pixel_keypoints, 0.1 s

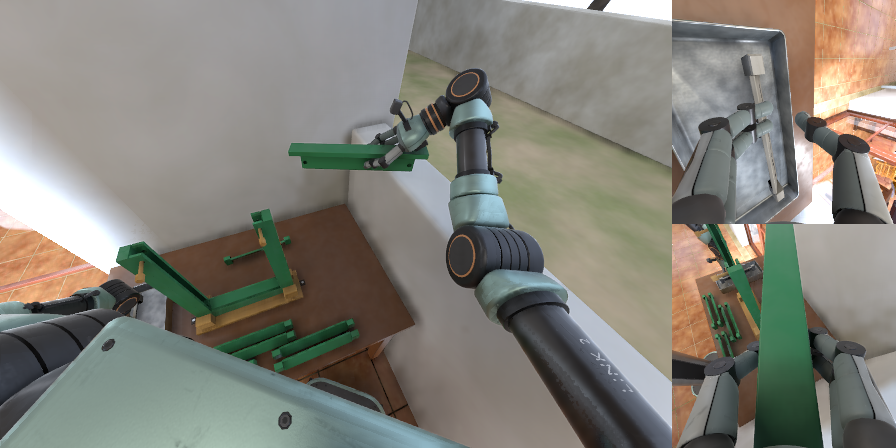R 85 -162 567, -75 37 55, 8 -77 63, 14, tips 0 -15 145, 12 16 146, -12 16 146. L -663 366 666, -47 77 43, -82 -20 -53, 24, tips 0 21 146, 12 -20 147, -12 -20 147. Base. Head 17 50. Camera 834, 0 -64 -77

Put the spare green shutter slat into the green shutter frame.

R576361498532406506532399490t500520491i500483493m500485494 L285663477269692479292693482t500501500i500500500m500500500 B500500500
